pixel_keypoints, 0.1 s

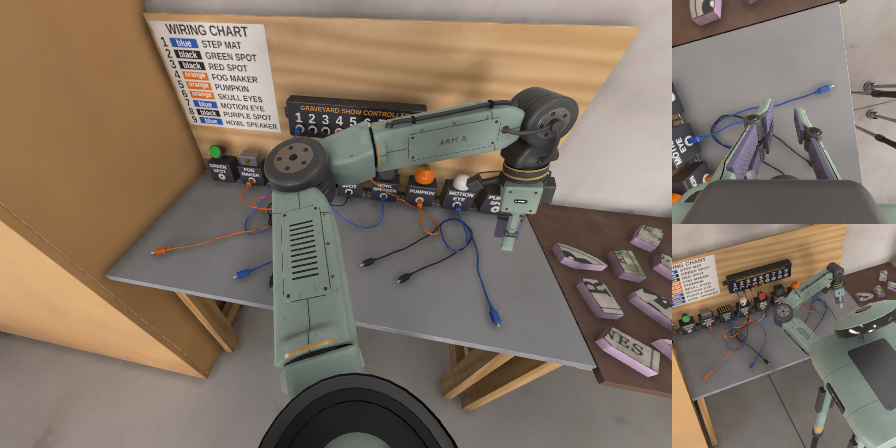R 354 26 533, 23 76 61, -42 64 -64, 26. Base. Head 11 46. Camera 552, 0 -70 -71

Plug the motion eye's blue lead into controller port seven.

R692456455682527442673546453 B500500500
